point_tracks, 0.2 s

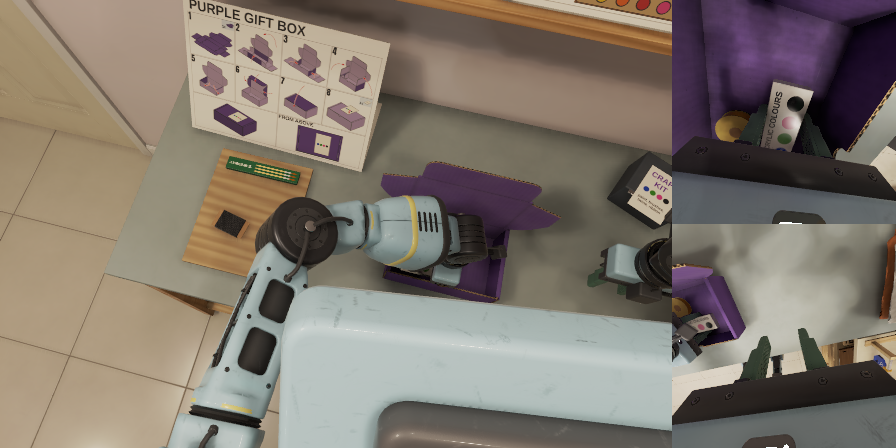R 461 101 776, 0 32 95, 96 25 -9, 40. L 218 93 981, -1 32 95, -25 92 -31, 44. Base. Camera 977, 0 -32 -95
0: (654.9, 266.3, 0.662)
1: (590.2, 278.3, 0.778)
2: (626.1, 287.6, 0.773)
10: (451.0, 251.9, 0.868)
11: (434.5, 281.0, 0.971)
12: (440.0, 252.6, 0.991)
base: (0.000, 0.000, 0.000)

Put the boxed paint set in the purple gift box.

0: (654.7, 266.4, 0.662)
1: (590.1, 278.4, 0.779)
2: (625.9, 287.7, 0.773)
10: (451.1, 251.9, 0.868)
11: (434.0, 283.8, 0.969)
12: (440.5, 250.0, 0.993)
